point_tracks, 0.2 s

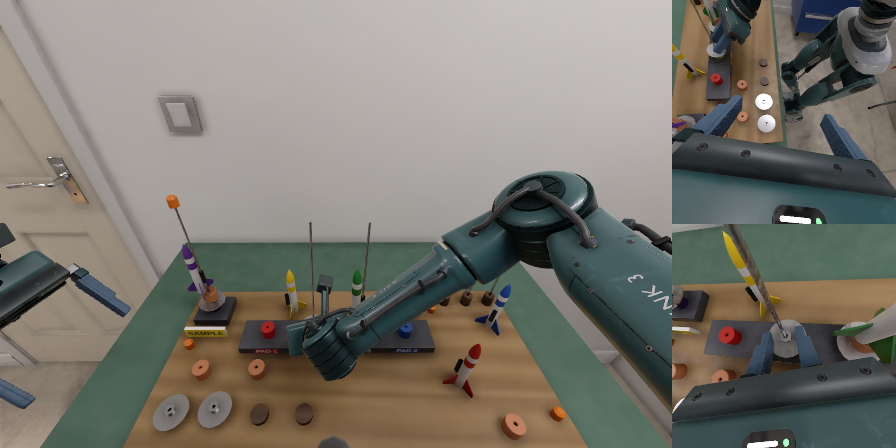R -46 208 568, -19 19 96, 96 -15 22, 31. L -324 153 339, 69 68 25, -26 55 -80, 110. Base. Head 0 35. Camera 578, 0 -82 -57
0: (320.8, 333.9, 0.452)
1: (300.8, 325.0, 0.562)
2: (324.6, 319.4, 0.573)
10: (-21.4, 285.7, 0.309)
11: (13.7, 401.5, 0.287)
12: (121.9, 304.8, 0.391)
base: (0.000, 0.000, 0.000)
head: (-0.008, 0.611)

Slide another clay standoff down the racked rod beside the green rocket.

0: (322.6, 338.8, 0.429)
1: (300.0, 329.3, 0.537)
2: (324.7, 322.6, 0.550)
10: (-21.6, 285.7, 0.309)
11: (13.5, 401.6, 0.287)
12: (121.8, 304.7, 0.390)
